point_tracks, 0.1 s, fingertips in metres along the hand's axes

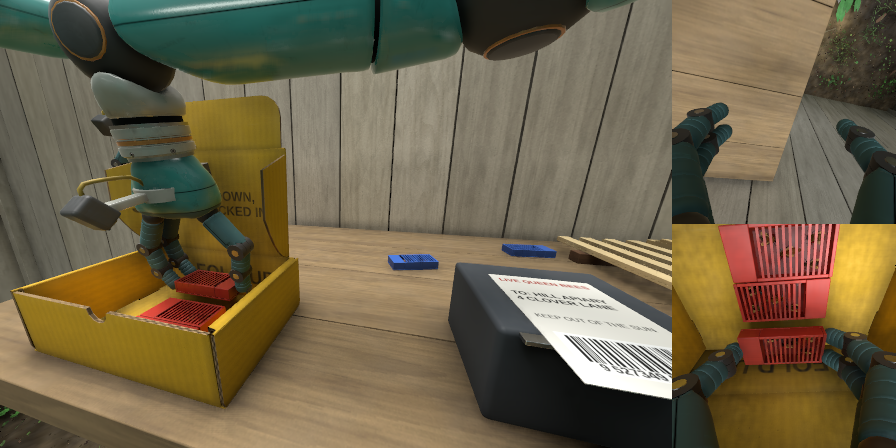R -160 66 282, 6 90 43, -97 -5 25, 75, tips 0 -48 146, 12 45 146, -12 44 147. L -347 -62 437, -8 93 36, -100 -10 3, 104, tips 0 61 146, 12 -61 147, -12 -60 147. Base. Head 3 14. Camera 172, 0 -97 -24
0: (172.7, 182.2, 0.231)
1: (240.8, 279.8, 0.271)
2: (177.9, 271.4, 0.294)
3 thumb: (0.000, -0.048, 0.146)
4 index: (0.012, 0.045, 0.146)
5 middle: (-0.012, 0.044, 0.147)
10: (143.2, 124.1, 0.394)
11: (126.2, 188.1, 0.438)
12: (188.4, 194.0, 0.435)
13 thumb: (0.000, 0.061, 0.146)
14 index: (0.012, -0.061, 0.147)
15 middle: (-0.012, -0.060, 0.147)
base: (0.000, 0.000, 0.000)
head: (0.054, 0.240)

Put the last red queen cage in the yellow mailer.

0: (175.4, 194.8, 0.234)
1: (237.0, 288.3, 0.276)
2: (184.5, 280.7, 0.296)
3 thumb: (0.000, -0.039, 0.146)
4 index: (0.012, 0.039, 0.146)
5 middle: (-0.012, 0.035, 0.147)
10: (143.2, 124.0, 0.394)
11: (126.0, 188.1, 0.438)
12: (188.5, 194.0, 0.435)
